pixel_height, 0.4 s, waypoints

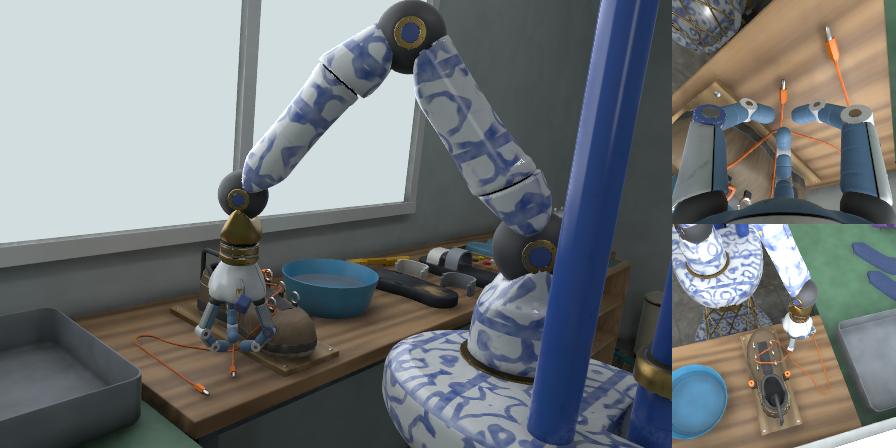R -129 392 850, -2 100 6, -96 -3 27, 21, tips 0 -20 132, 16 9 132, -16 9 132. Base. Camera 431, 2 20 98, 100 -9 0

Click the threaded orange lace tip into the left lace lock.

R232365005501500500501t500500499i501500500m499501500 B500500500
